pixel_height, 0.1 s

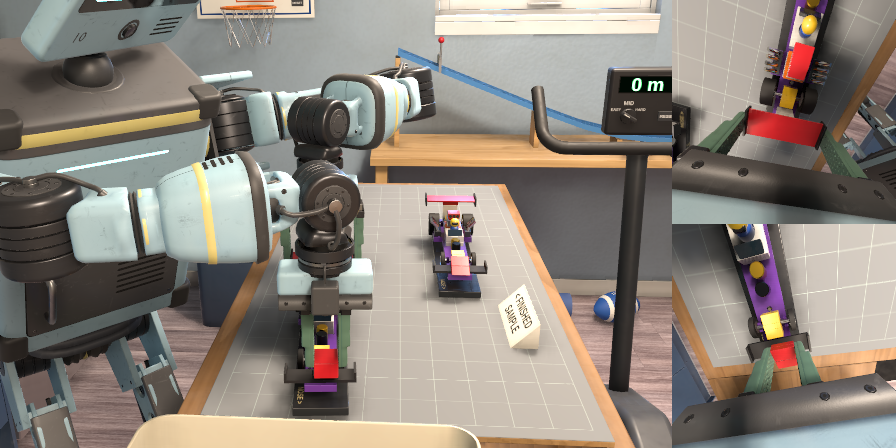R -19 448 763, -1 100 0, 100 1 1, 29. L -27 414 1016, 1 100 0, -100 1 0, 99. Base. Camera 528, 0 34 94, 100 1 0

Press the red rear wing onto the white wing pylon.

R322355079500500500471 L322252115500500500490
